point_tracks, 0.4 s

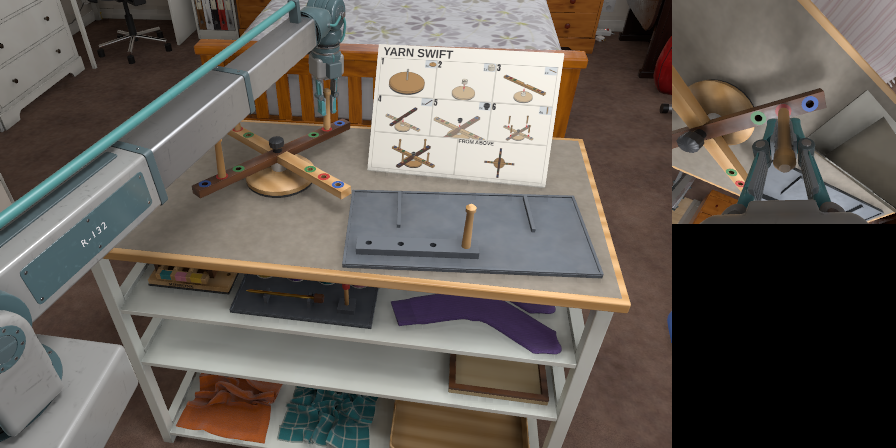R -22 -289 1401, 0 80 60, 87 -29 39, 15. Base. Camera 778, -4 -78 -62
0: (325.3, 58.9, 1.329)
1: (319.7, 107.7, 1.394)
2: (332.0, 104.8, 1.407)
base: (0.000, 0.000, 0.000)

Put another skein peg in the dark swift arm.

0: (325.3, 62.0, 1.334)
1: (322.6, 109.9, 1.402)
2: (329.8, 108.1, 1.410)
